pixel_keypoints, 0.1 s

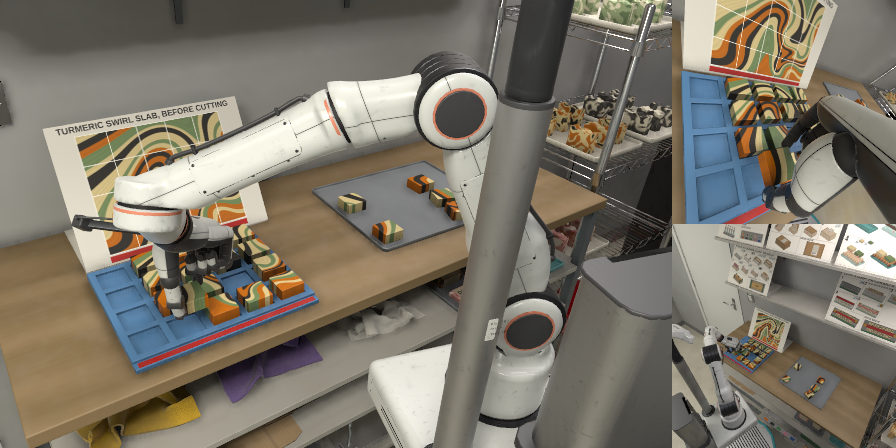R -258 119 1018, -4 85 53, 15 -52 84, 44, tips 21 21 177, 22 110 178, 9 63 94, -14 59 83, -30 58 76. Base. Camera 724, 4 -85 -52

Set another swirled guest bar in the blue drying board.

R341523499342621503354596491t500505500i500495499m500500500r500500500l500500501 B500500500
